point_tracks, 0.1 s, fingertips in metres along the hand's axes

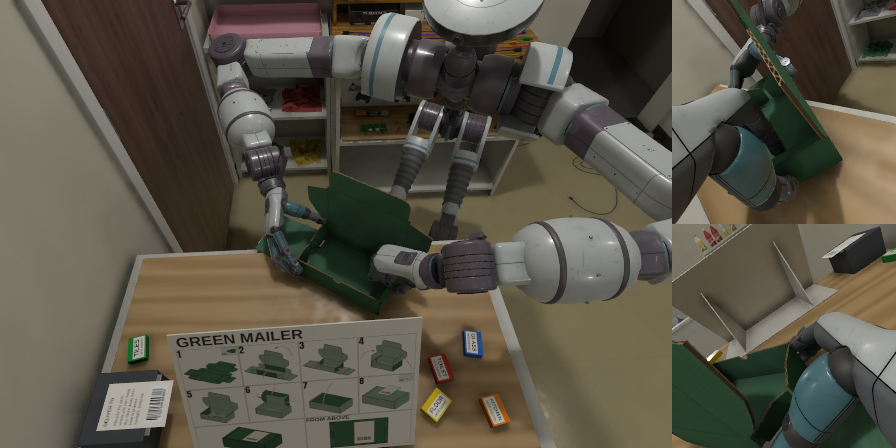R -57 52 927, 79 61 10, -47 70 -54, 119, tips 22 -16 149, 30 135 151, 6 134 152. L 120 134 862, -6 58 81, 86 44 -24, 9, tips 22 -38 152, 24 -78 154, 9 -56 87. Base. Camera 818, 1 -61 -79
0: (272.0, 214.2, 0.915)
1: (325.5, 224.4, 0.965)
2: (296.5, 266.1, 0.890)
3 thumb: (0.022, -0.016, 0.149)
4 index: (0.030, 0.135, 0.151)
5 middle: (0.006, 0.134, 0.152)
10: (398.7, 255.6, 0.764)
11: (393.7, 285.6, 0.859)
12: (382.4, 279.5, 0.866)
13 thumb: (0.022, -0.038, 0.152)
14 index: (0.024, -0.078, 0.154)
15 middle: (0.009, -0.056, 0.087)
base: (0.000, 0.000, 0.000)

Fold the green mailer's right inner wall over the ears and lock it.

0: (271.9, 214.6, 0.915)
1: (325.0, 225.3, 0.964)
2: (296.9, 265.9, 0.891)
3 thumb: (0.021, -0.008, 0.151)
4 index: (0.029, 0.127, 0.153)
5 middle: (0.005, 0.129, 0.153)
10: (399.7, 259.2, 0.769)
11: (392.5, 287.1, 0.865)
12: (384.7, 282.8, 0.870)
13 thumb: (0.022, -0.043, 0.151)
14 index: (0.025, -0.072, 0.153)
15 middle: (0.009, -0.055, 0.084)
